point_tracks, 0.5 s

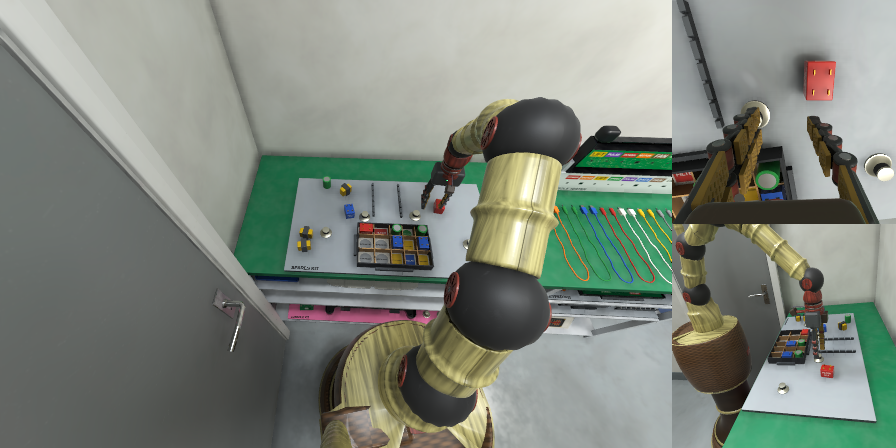R 363 -80 986, -1 55 84, 99 14 -8, 52. Base. Camera 1736, 0 -54 -84
0: (443.3, 179.7, 0.886)
1: (422.3, 200.3, 0.989)
2: (441.7, 202.9, 0.983)
base: (0.000, 0.000, 0.000)

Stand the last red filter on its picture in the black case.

0: (455.4, 174.8, 0.912)
1: (433.8, 195.0, 1.017)
2: (452.9, 197.9, 1.009)
